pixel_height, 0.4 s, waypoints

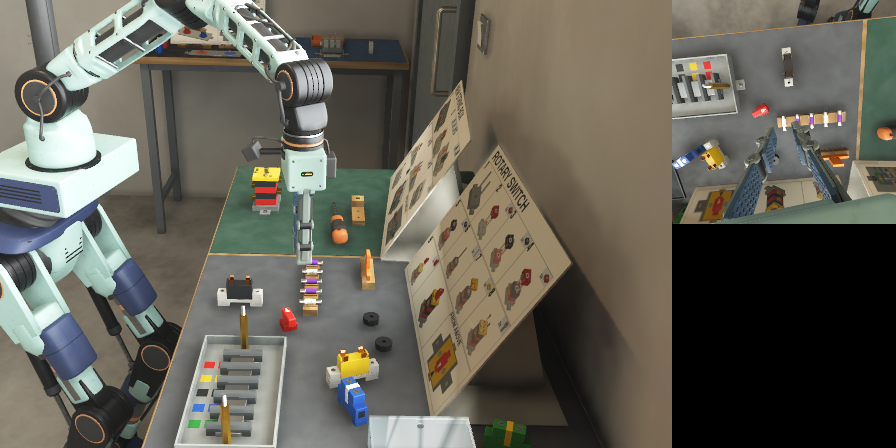R -43 553 1012, -1 100 1, -17 -1 99, 29. Base. Camera 681, 1 45 89, 100 -2 0

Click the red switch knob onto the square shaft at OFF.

R295282081500522500500
